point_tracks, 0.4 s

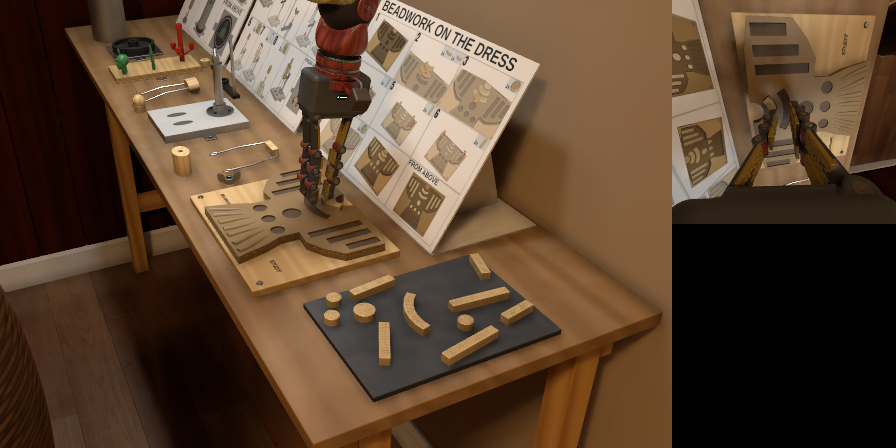R -25 -58 1098, -15 88 45, -88 9 -46, 19. Camera 579, 0 -86 -52
0: (329.9, 110.1, 1.043)
1: (330.0, 184.2, 1.107)
2: (306.9, 185.9, 1.088)

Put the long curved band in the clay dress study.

0: (330.0, 105.3, 1.039)
1: (330.0, 179.9, 1.103)
2: (306.8, 181.5, 1.085)
